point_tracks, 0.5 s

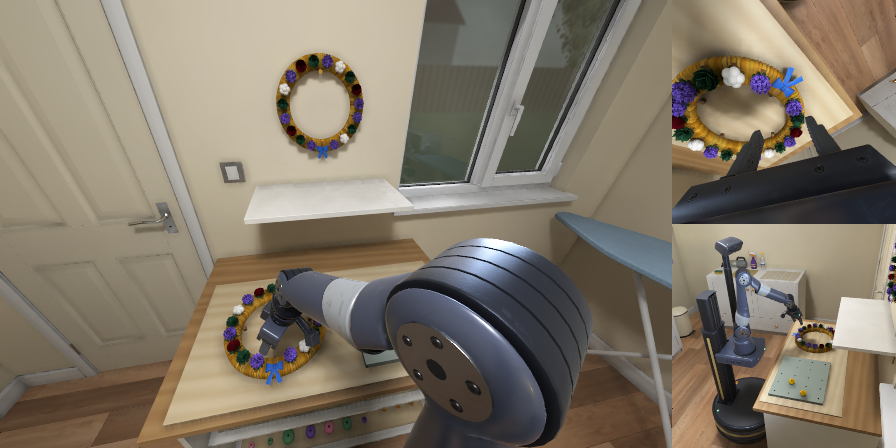R -160 285 565, -38 73 57, -34 46 -82, 62. Base. Head -10 30. Camera 691, 0 -87 -50
0: (283.2, 312.1, 0.497)
1: (280.3, 322.7, 0.599)
2: (261.8, 351.1, 0.532)
base: (0.000, 0.000, 0.000)
head: (-0.175, 0.524)

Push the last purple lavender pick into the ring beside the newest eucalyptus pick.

0: (335.1, 298.2, 0.486)
1: (326.7, 304.3, 0.608)
2: (305.4, 348.6, 0.502)
